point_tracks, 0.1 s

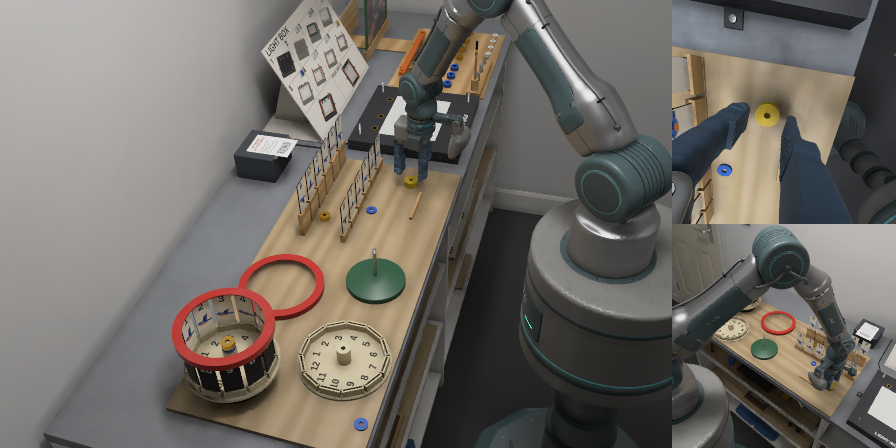R 207 -124 1833, 7 75 66, 89 25 -38, 43. Base. Camera 1175, -7 -75 -65
0: (419.5, 132.1, 1.754)
1: (407.2, 169.8, 1.845)
2: (431.3, 175.6, 1.821)
base: (0.000, 0.000, 0.000)

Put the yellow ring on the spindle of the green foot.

0: (417.7, 136.8, 1.767)
1: (405.6, 174.0, 1.858)
2: (429.5, 179.8, 1.834)
